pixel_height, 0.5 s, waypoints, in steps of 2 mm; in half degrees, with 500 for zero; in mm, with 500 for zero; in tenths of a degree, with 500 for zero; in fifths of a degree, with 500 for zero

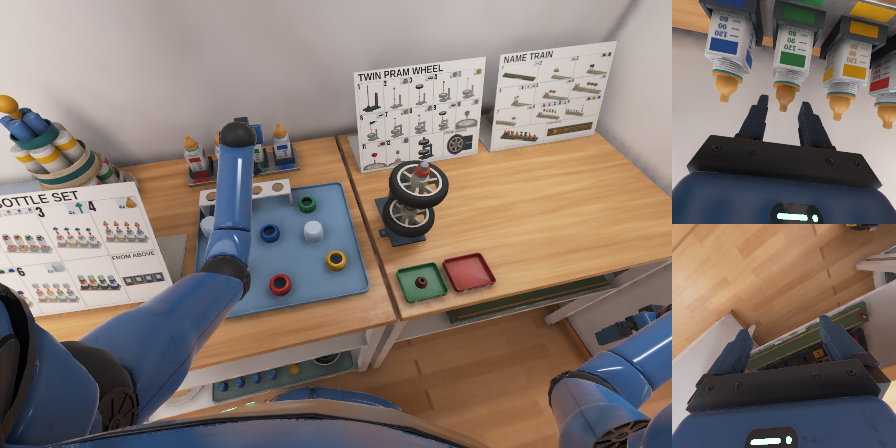R 678 736 183, 0 100 0, -99 0 12, 94. L -257 574 728, -16 57 81, -98 0 -19, 43. Base. Head 7 55. Camera 1509, 0 82 57, 100 0 0

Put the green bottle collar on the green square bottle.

R625340386 L247139479500497500500 B500500500
